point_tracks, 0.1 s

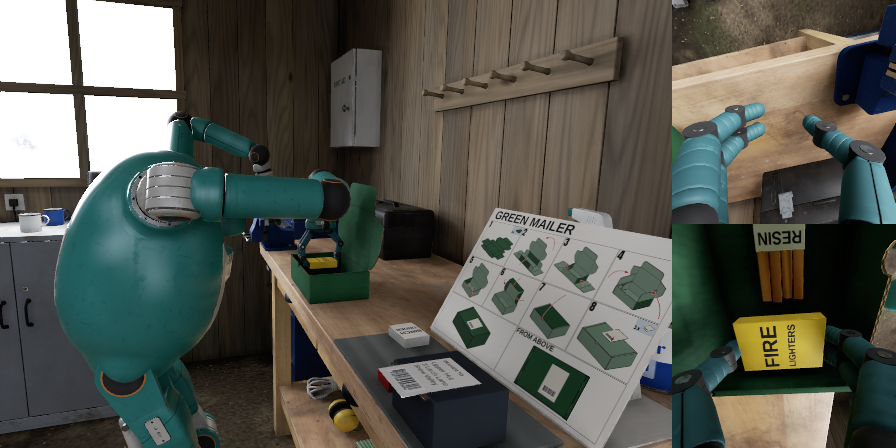R -47 107 1292, -2 99 16, -96 3 -29, 80, tips 0 -51 145, 12 45 147, -12 46 147. L -216 -18 1549, 20 93 30, -7 -29 95, 39, tips 0 28 145, 12 -28 147, -12 -28 147. Base. Camera 375, 1 -99 -16
0: (319.6, 219.0, 1.274)
1: (335.0, 257.7, 1.307)
2: (302.9, 259.5, 1.278)
3: (0.000, -0.051, 0.145)
4: (0.012, 0.045, 0.147)
5: (-0.012, 0.046, 0.147)
10: (266.5, 185.9, 1.514)
11: (275.2, 215.8, 1.578)
12: (274.2, 220.3, 1.521)
13: (0.000, 0.028, 0.145)
14: (0.012, -0.028, 0.147)
15: (-0.012, -0.028, 0.147)
base: (0.000, 0.000, 0.000)

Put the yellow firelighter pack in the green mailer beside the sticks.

0: (319.4, 229.1, 1.277)
1: (332.5, 267.5, 1.309)
2: (305.3, 269.3, 1.284)
3: (0.000, -0.041, 0.145)
4: (0.012, 0.037, 0.147)
5: (-0.012, 0.037, 0.146)
10: (266.5, 185.9, 1.514)
11: (275.2, 215.7, 1.578)
12: (274.3, 220.3, 1.521)
14: (0.012, -0.028, 0.146)
